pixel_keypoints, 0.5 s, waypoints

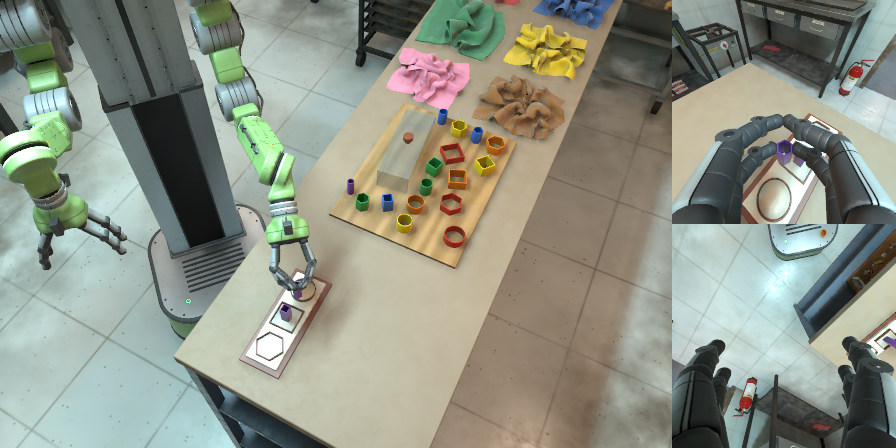R -509 52 1156, 6 66 75, 98 -20 10, 126, tips 18 -74 147, 18 74 147, -18 74 147, -18 -74 147. L -85 130 1236, 17 99 0, -98 17 -9, 0, tips 18 5 146, 18 -8 146, -18 -15 147, -18 17 147. Base. Camera 1237, -2 -58 -82

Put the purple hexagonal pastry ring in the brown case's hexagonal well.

R224477500 L425560469423646469433645468t500498499i500504498m500506498r500494498 B500500500
